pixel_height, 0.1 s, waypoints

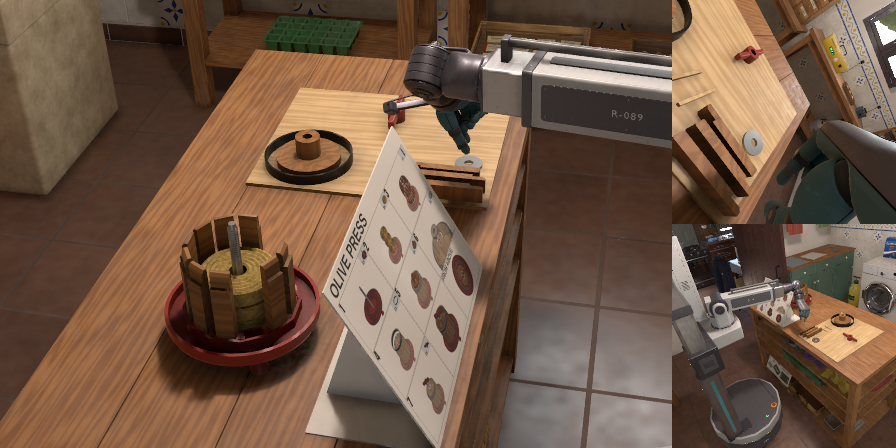R 178 1004 1634, 33 94 -6, 17 0 98, 5, tips 15 31 122, 16 65 122, 7 36 86, -8 31 78, -18 32 70. Base. Camera 1137, -3 58 81, 100 5 0

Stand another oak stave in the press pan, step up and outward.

R464162087500503500499t500499500i500500500m500500500r500500499l500500501 B500500500
